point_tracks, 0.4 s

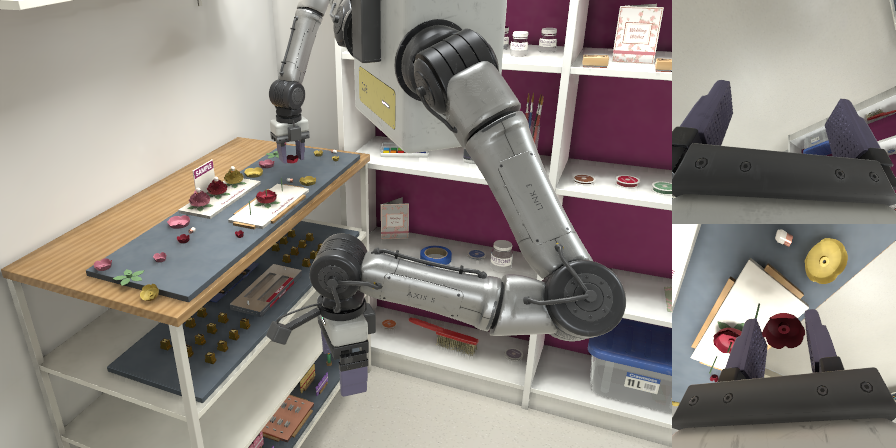R -124 -190 1782, 3 89 45, 91 -22 36, 40. L 12 214 980, 4 89 45, -27 -42 87, 94. Base. Camera 742, -4 -89 -45
0: (287.5, 112.7, 1.728)
1: (280.2, 156.6, 1.771)
2: (300.5, 152.7, 1.793)
10: (339.9, 297.0, 0.927)
11: (332.9, 341.5, 1.030)
12: (353.5, 387.2, 0.931)
base: (0.000, 0.000, 0.000)

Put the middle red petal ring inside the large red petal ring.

0: (266.4, 123.3, 1.660)
1: (259.5, 168.6, 1.703)
2: (280.7, 164.4, 1.725)
10: (339.9, 297.0, 0.927)
11: (332.8, 341.4, 1.030)
12: (353.5, 387.2, 0.931)
